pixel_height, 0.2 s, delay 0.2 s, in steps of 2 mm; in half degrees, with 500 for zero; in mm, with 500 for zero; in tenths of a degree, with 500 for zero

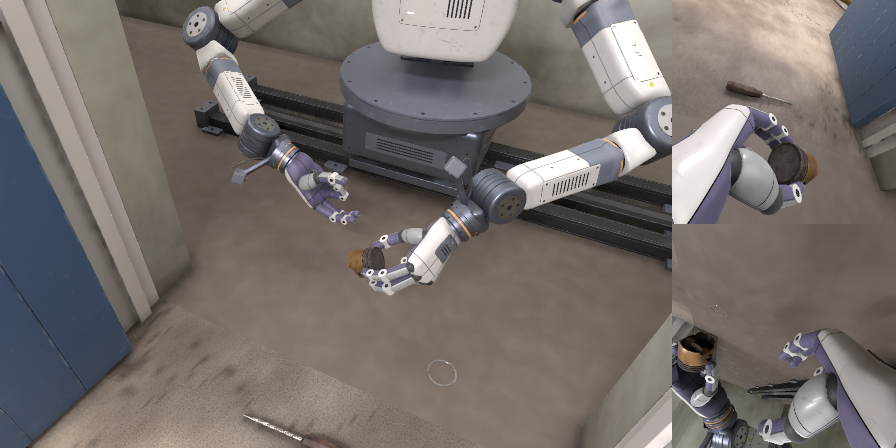R 24 565 698, 81 -21 -54, 25 97 0, 73, tips 15 3 124, 24 91 125, 6 91 125, -10 40 66, -21 39 60. L 69 575 545, -81 50 30, 22 -20 95, 41, tips 15 -18 124, 24 -74 125, 6 -75 125, -10 -43 56, -22 -42 51. Base. Camera 746, 0 67 74, 100 -1 0

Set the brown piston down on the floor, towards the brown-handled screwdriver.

R348181096498512507499t500500500i500501500m500500500r500500500l500500500 L361268078482515478485t502482496i499511498m500510497r500501500l500500500 B500500500
